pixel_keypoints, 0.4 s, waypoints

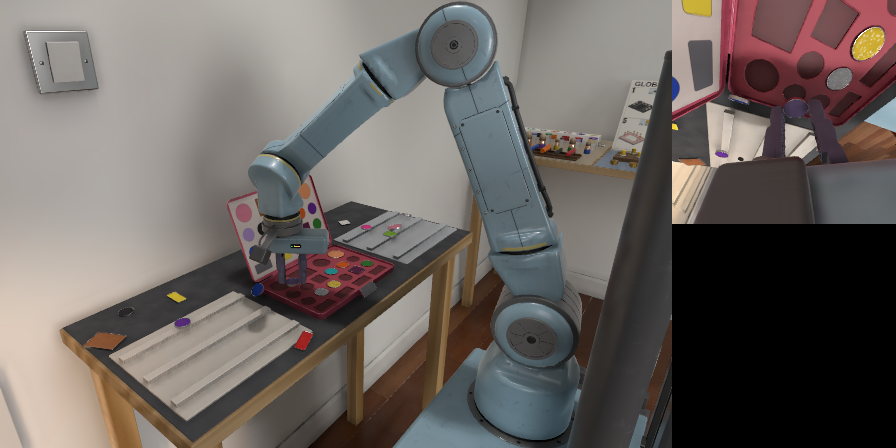R -91 93 811, 1 93 38, 100 2 -6, 25. Camera 441, -1 -92 -38

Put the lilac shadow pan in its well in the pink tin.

R445496508439587508460587509
